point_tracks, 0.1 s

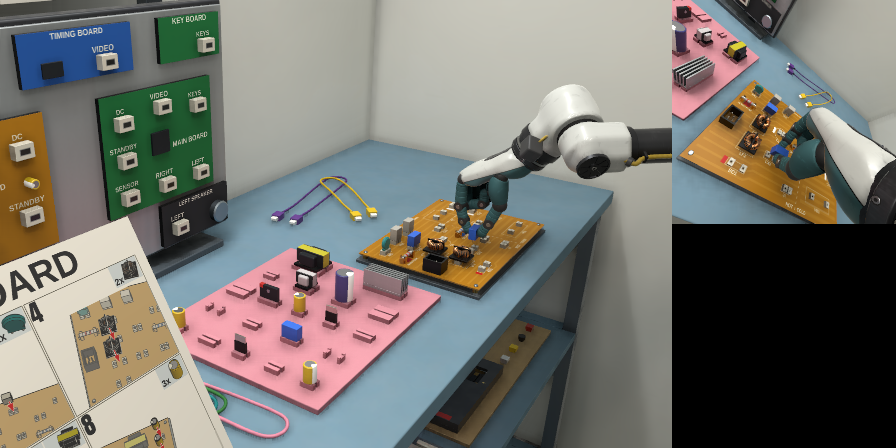R 218 6 1092, -7 91 41, -84 -27 47, 0, tips 15 37 124, 16 59 125, 7 45 63, -10 43 56, -22 42 51. Base. Camera 489, 3 -92 -40
0: (486.8, 153.3, 1.043)
1: (481.1, 228.5, 1.087)
2: (469.0, 225.0, 1.097)
3: (0.015, 0.037, 0.124)
4: (0.016, 0.059, 0.125)
5: (0.007, 0.045, 0.063)
6: (-0.010, 0.043, 0.056)
7: (-0.022, 0.042, 0.051)
base: (0.000, 0.000, 0.000)

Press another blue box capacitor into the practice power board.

0: (486.8, 157.0, 1.047)
1: (481.2, 231.7, 1.091)
2: (469.3, 228.1, 1.101)
3: (0.017, 0.048, 0.120)
4: (0.018, 0.048, 0.121)
6: (-0.010, 0.043, 0.055)
